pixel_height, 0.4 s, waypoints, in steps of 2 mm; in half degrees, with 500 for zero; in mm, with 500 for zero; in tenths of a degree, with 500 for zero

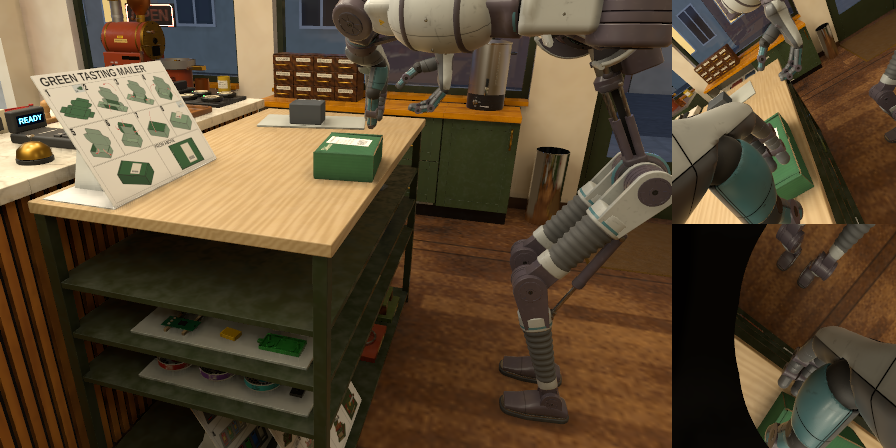R 210 203 1441, -82 55 14, 53 83 -17, 49, tips 21 23 153, 30 92 155, 6 93 154. L 87 204 1114, 1 100 4, -18 4 -98, 50, tips 21 -23 153, 30 -93 155, 6 -93 155. Base. Camera 1240, 0 39 92, 100 -1 0

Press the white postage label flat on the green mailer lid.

R408094519t500500500i500500500m500500500 L374113523500500500501t500500500i500500500m500500500 B500500500
